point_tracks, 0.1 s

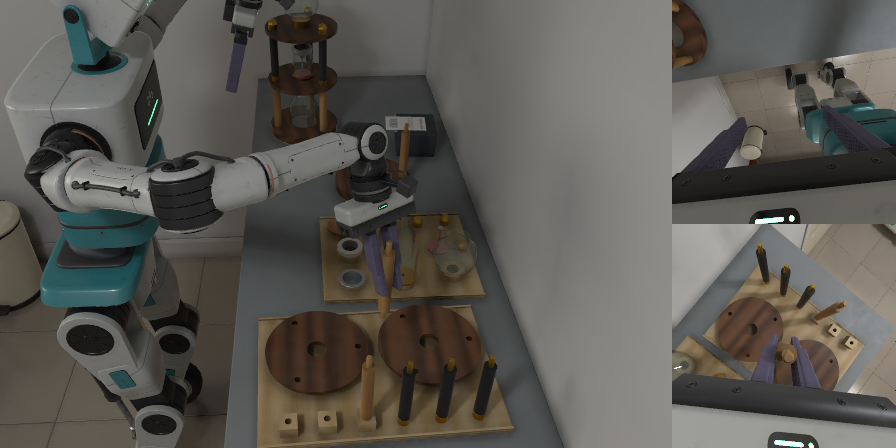R 90 104 1085, 18 91 37, -83 35 -44, 21. L -235 -349 1449, -26 76 59, 5 63 -78, 128. Base. Camera 984, 0 -78 -63
0: (376.3, 220.1, 1.040)
1: (396.7, 278.9, 1.094)
2: (377.9, 288.0, 1.076)
10: (242.4, 22.3, 1.378)
11: (230.8, 86.4, 1.391)
12: (235.4, 58.2, 1.506)
base: (0.000, 0.000, 0.000)

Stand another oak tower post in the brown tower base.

0: (376.3, 220.0, 1.040)
1: (394.9, 279.7, 1.092)
2: (379.7, 287.0, 1.078)
10: (242.3, 22.3, 1.378)
11: (230.8, 86.4, 1.391)
12: (235.3, 58.2, 1.506)
base: (0.000, 0.000, 0.025)
